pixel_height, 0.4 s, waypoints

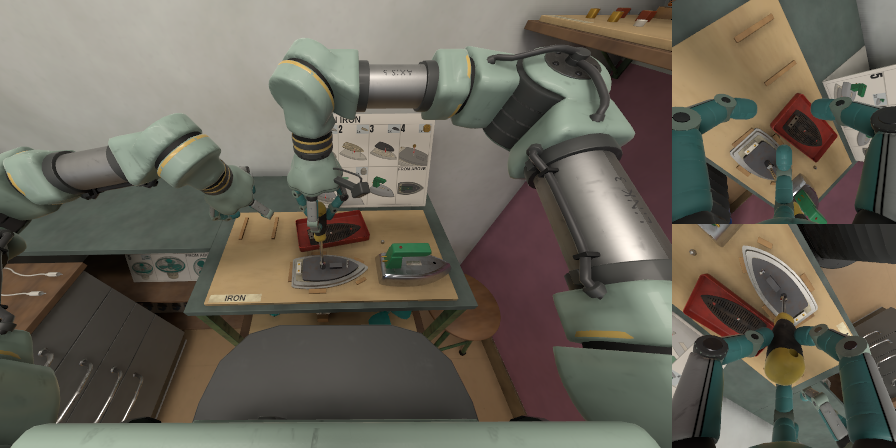R -34 331 314, 0 100 0, -92 0 -40, 26, tips 0 -20 145, 18 10 146, -19 11 146. L -198 364 381, 2 88 48, -3 -48 88, 57, tips 0 37 139, 32 -18 138, -32 -18 138. Base. Camera 560, 0 75 67, 100 0 0

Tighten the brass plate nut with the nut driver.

R318216229500543500510t500494500i505503500m495503500 L250205196500500500501i500500501m500500500 B500500500
